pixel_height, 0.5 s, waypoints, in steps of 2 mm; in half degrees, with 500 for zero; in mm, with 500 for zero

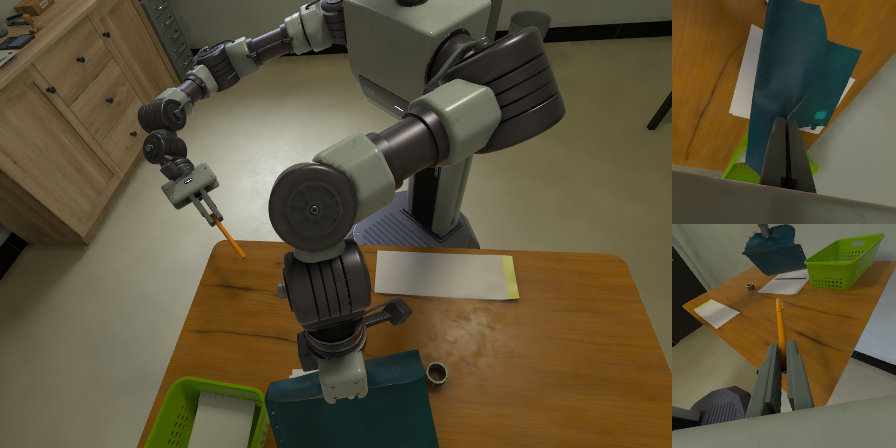R -331 597 475, 58 36 -73, -79 0 -62, 9. L -49 524 115, -2 98 -21, 17 -21 -96, 1. Camera 1450, -9 79 60, 99 12 0

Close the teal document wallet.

R210211448500500500492 L341380484500500500499
